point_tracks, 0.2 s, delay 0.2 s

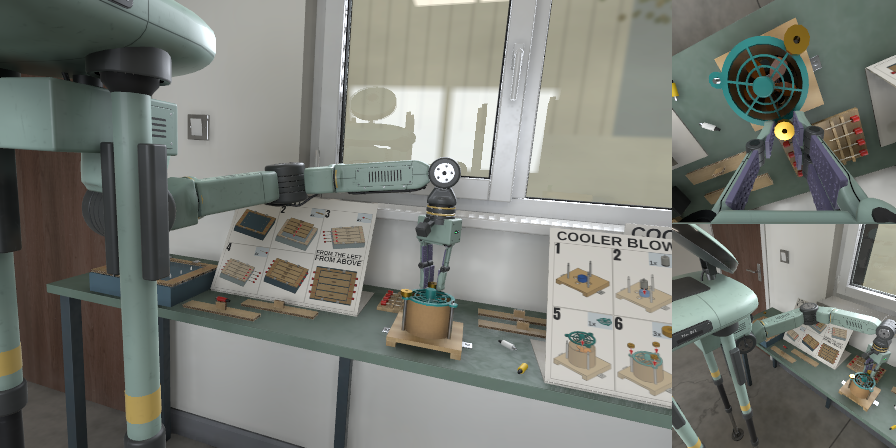R 224 130 917, -6 99 16, -74 -15 66, 22. Base. Camera 1114, 6 -99 -16
0: (438.0, 228.1, 0.898)
1: (441.3, 281.9, 0.903)
2: (424.8, 277.4, 0.931)
base: (0.000, 0.000, 0.000)

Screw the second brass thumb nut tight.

0: (437.6, 228.0, 0.899)
1: (434.4, 281.7, 0.902)
2: (430.6, 277.4, 0.934)
